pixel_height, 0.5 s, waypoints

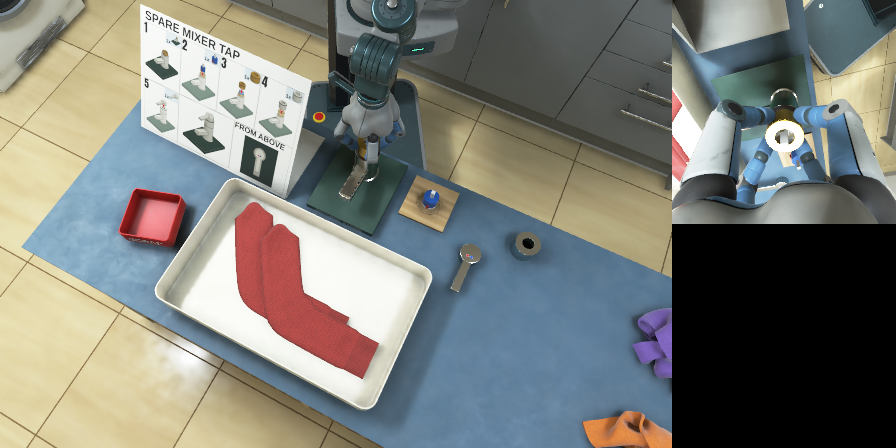R 68 917 574, 1 100 0, 100 -1 6, 41, tips 0 -29 156, 31 0 157, 0 31 157, -29 0 157. Base. Camera 1057, 0 92 39, 100 0 0

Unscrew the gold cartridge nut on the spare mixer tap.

R367142141499430501485t500526487i462500477m500460475r541500474 B500500500
